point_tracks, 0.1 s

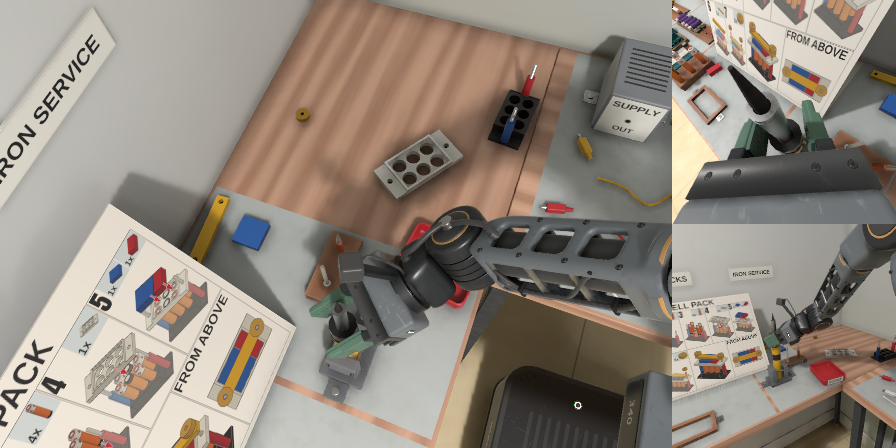R -3 127 661, -78 53 33, -39 -82 41, 43. Camera 828, -8 -41 -91
0: (415.1, 278.6, 0.621)
1: (343.2, 352.5, 0.648)
2: (322.9, 305.3, 0.674)

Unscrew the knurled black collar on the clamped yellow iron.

0: (424.3, 305.6, 0.608)
1: (334.7, 351.9, 0.650)
2: (331.6, 300.6, 0.677)
